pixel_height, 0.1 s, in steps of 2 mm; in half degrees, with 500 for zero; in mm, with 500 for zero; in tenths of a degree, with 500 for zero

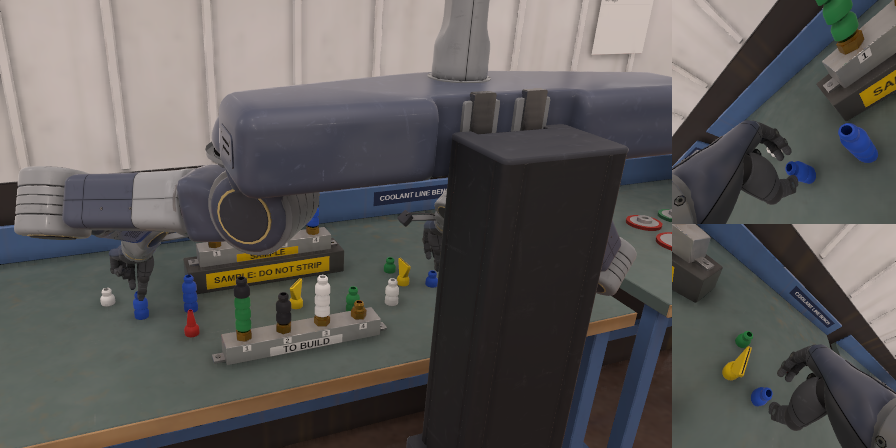R 249 638 1267, 10 99 9, -10 -8 99, 38, tips 15 20 124, 24 74 126, 6 74 125, -10 40 66, -22 39 59. L -403 638 1104, -13 99 3, 46 9 -88, 30, tips 15 -24 124, 24 -69 125, 6 -68 125, -10 -41 66, -21 -39 60. Base. Camera 1555, 1 40 92, 100 -2 0

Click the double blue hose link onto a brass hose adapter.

R434259459500500500499t500500500i500500500m500501500r500500500l500500500 L138292453500500500493t500498500i500504500m500505500l500500500 B500500500
